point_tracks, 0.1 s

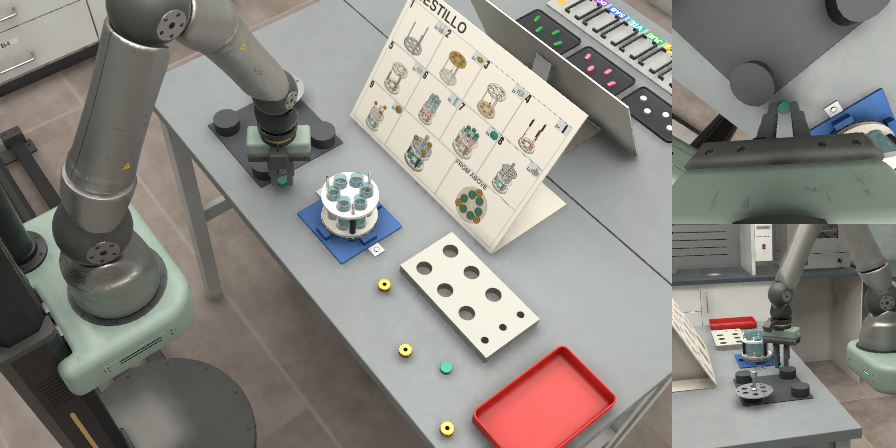R -101 -86 1453, 0 59 81, 100 -2 1, 18. Base. Camera 2004, 0 -59 -81
0: (277.2, 133.3, 1.356)
1: (271.0, 177.3, 1.452)
2: (291.4, 176.8, 1.453)
base: (0.000, 0.000, 0.000)

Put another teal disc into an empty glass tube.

0: (281.3, 123.9, 1.324)
1: (275.8, 169.4, 1.421)
2: (294.4, 169.0, 1.421)
